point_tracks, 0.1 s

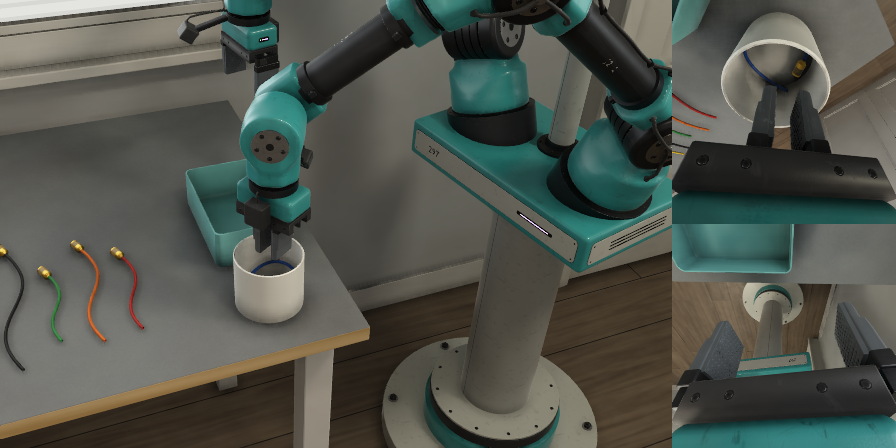R -143 -244 1371, -4 80 60, -56 -52 65, 94. L -92 28 1211, -5 80 60, 83 36 -42, 18. Camera 1672, 4 -80 -60
0: (247.3, 7.2, 1.299)
1: (266.4, 90.3, 1.334)
2: (232.6, 62.8, 1.408)
10: (272.6, 174.0, 1.140)
11: (282.8, 247.3, 1.203)
12: (262.1, 237.6, 1.219)

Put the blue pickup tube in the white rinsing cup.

10: (276.6, 147.6, 1.123)
11: (289.9, 224.8, 1.184)
12: (262.6, 212.4, 1.205)
